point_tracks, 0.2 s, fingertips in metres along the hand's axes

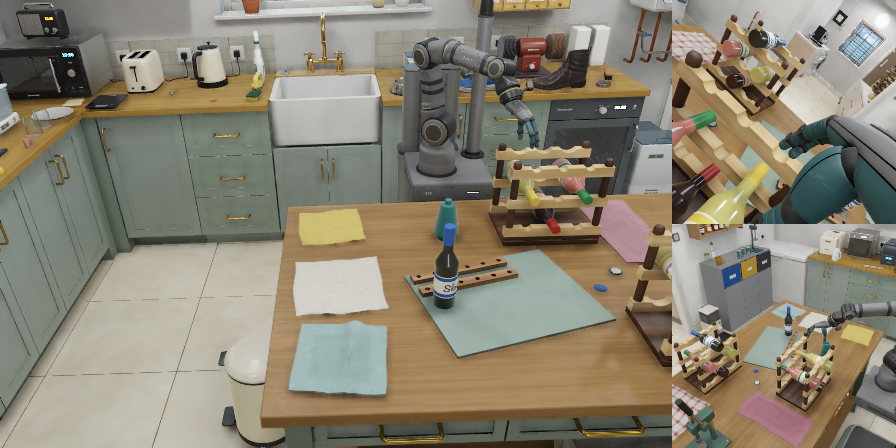R 546 -240 1564, 22 88 42, 13 40 -91, 75, tips 13 -5 104, 20 83 106, 6 84 106. Base. Camera 908, -4 -86 -51
0: (522.9, 98.0, 1.513)
1: (518.8, 134.7, 1.607)
2: (533.8, 143.5, 1.521)
3 thumb: (0.013, -0.005, 0.104)
4 index: (0.020, 0.083, 0.106)
5 middle: (0.006, 0.084, 0.106)
base: (0.000, 0.000, 0.000)

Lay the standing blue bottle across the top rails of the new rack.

0: (520.3, 101.1, 1.480)
1: (508.9, 141.3, 1.567)
2: (527.2, 148.4, 1.480)
3 thumb: (0.013, -0.004, 0.105)
4 index: (0.020, 0.082, 0.106)
5 middle: (0.005, 0.084, 0.106)
